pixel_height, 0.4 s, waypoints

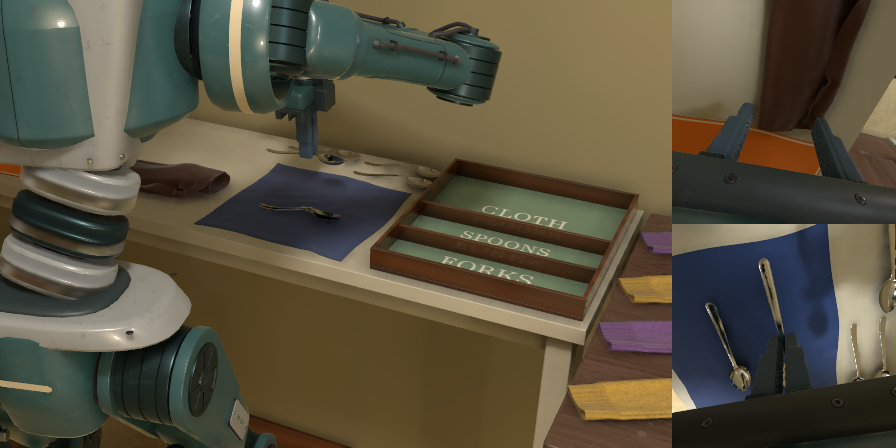R -37 639 1475, 5 100 8, 43 -9 90, 5. L -367 652 1558, 0 100 -1, -38 -1 -92, 60. Base. Camera 719, 0 46 89, 100 -1 0

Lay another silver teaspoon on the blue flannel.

R301180058499500500500 L110132067 B500500500
